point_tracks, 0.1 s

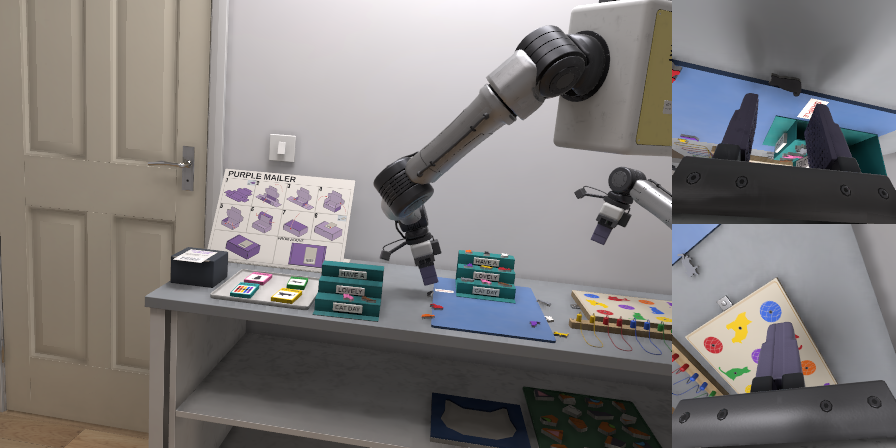R 737 40 1698, -31 90 31, 51 -13 85, 0. L 253 143 1637, 29 95 14, 9 -17 98, 46. Base. Camera 1250, 7 -98 -19
0: (617.6, 198.3, 1.660)
1: (597.7, 237.9, 1.689)
2: (598.7, 236.8, 1.706)
10: (416.6, 234.0, 1.620)
11: (428.1, 272.9, 1.669)
12: (429.5, 279.2, 1.604)
base: (0.000, 0.000, 0.000)

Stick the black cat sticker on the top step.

0: (617.5, 198.3, 1.660)
1: (597.6, 237.9, 1.689)
2: (598.6, 236.9, 1.707)
10: (416.6, 233.8, 1.619)
11: (427.8, 272.7, 1.668)
12: (429.3, 279.1, 1.604)
